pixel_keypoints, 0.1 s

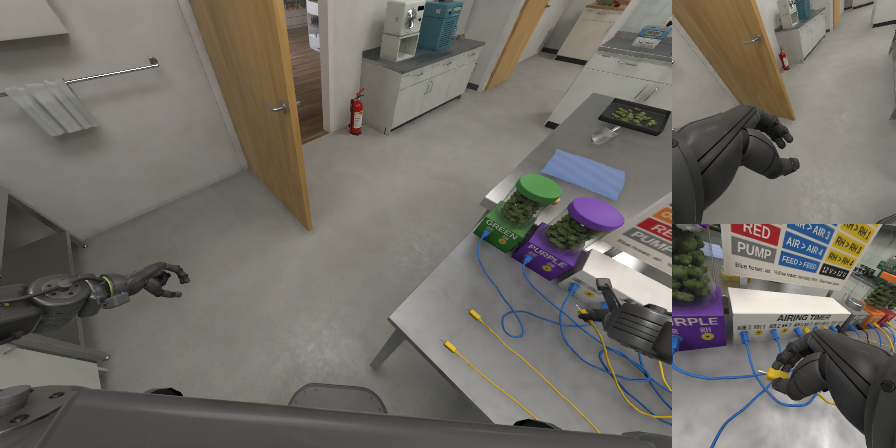R 600 218 531, 1 30 95, 100 3 -2, 8, tips 11 28 104, 21 47 105, 7 50 105, -8 36 47, -18 35 43. L -380 153 547, 38 59 72, 2 77 -64, 21, tips 12 -22 105, 20 -56 106, 5 -56 105, -8 -34 56, -18 -33 50. Base. Head 4 50. Camera 658, 0 -64 -77

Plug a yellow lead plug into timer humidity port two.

R836658491768647492778653482t505528487i496487494m498487494r500500500l500500500 L294558500t500500500i499499500m500500500r500500499l501500499 B500500500
